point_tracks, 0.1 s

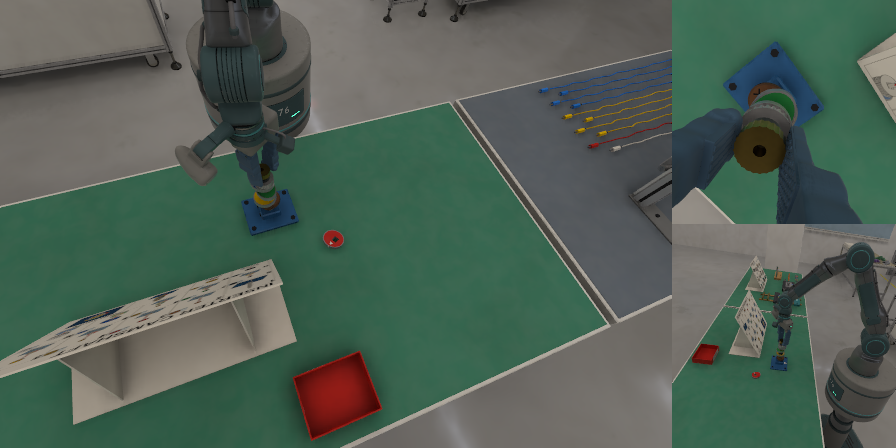R -161 -95 695, -8 46 89, -55 72 -42, 32. Base. Camera 746, 7 -47 -88
0: (247.0, 136.4, 0.589)
1: (264.1, 168.3, 0.706)
2: (247.7, 185.2, 0.684)
base: (0.000, 0.000, 0.000)

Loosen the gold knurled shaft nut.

0: (251.6, 137.6, 0.588)
1: (260.7, 173.8, 0.698)
2: (259.6, 181.9, 0.689)
